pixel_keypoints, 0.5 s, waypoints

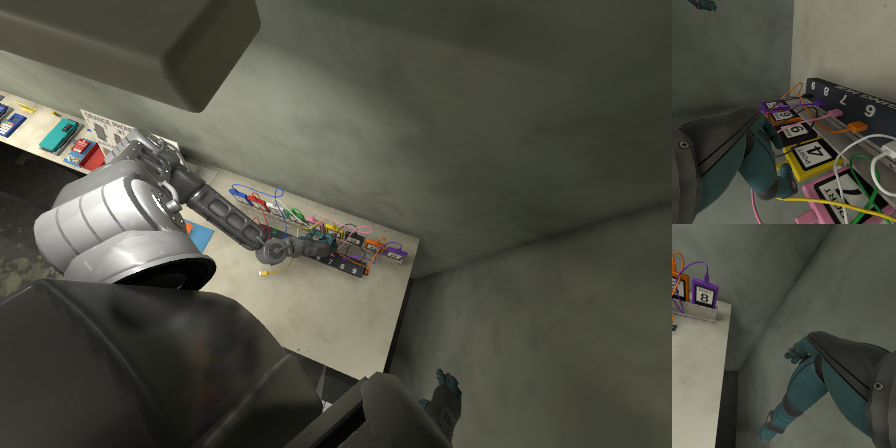R 231 426 609, -1 32 95, 80 -56 20, 96, tips 15 -12 123, 21 106 124, 4 106 125, -13 107 122. L -34 37 829, 32 -52 79, -88 -47 5, 14, tips 17 -26 107, 17 -67 108, 7 -44 74, -10 -40 66. Base. Camera 969, 0 -31 -95

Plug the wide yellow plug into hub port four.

R609774500 L472535468475519501485532501t500500500i500500500m500500500r500500500 B500500500
